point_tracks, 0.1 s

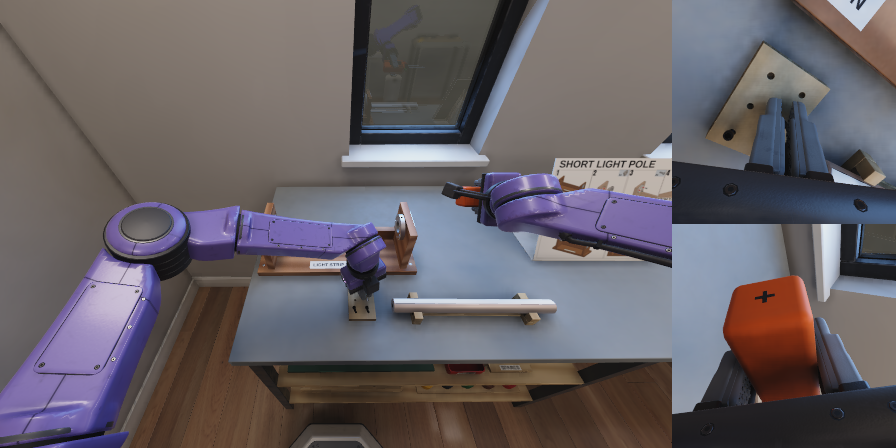R 324 -62 541, 26 -17 95, 0 -98 -18, 46. L 74 177 632, 11 66 74, 90 -38 20, 8. Base. Head 0 45. Camera 605, 0 -71 -71
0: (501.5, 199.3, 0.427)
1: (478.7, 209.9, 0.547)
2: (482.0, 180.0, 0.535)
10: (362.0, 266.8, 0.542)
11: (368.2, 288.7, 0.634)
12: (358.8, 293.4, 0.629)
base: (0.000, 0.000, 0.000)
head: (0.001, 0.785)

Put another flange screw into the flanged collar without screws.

0: (501.7, 199.2, 0.426)
1: (479.1, 207.5, 0.545)
2: (481.9, 182.1, 0.535)
10: (359.4, 259.5, 0.536)
11: (366.8, 282.9, 0.626)
12: (360.0, 286.5, 0.623)
